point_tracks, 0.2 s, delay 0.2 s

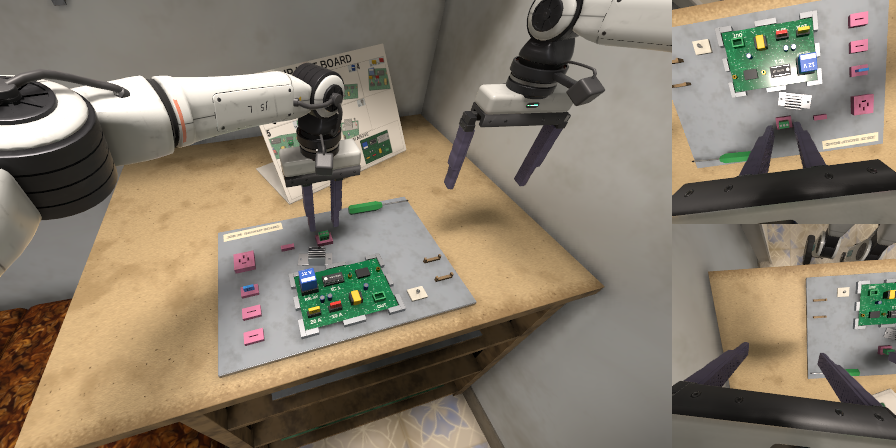R 284 -85 545, 0 69 72, -100 5 -5, 128. L -26 -5 588, 0 70 72, -96 20 -19, 37. Base. Head -4 46. Camera 494, 0 -69 -72
0: (513.7, 117.3, 0.458)
1: (523.2, 176.5, 0.548)
2: (446.9, 179.8, 0.541)
10: (320.0, 171.9, 0.502)
11: (308.6, 223.1, 0.583)
12: (335.8, 217.7, 0.593)
base: (0.000, 0.000, 0.000)
head: (-0.069, 0.804)

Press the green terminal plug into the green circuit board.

0: (513.7, 117.4, 0.459)
1: (523.2, 176.6, 0.549)
2: (446.9, 179.8, 0.542)
10: (320.0, 173.3, 0.504)
11: (308.7, 223.9, 0.585)
12: (335.8, 218.5, 0.595)
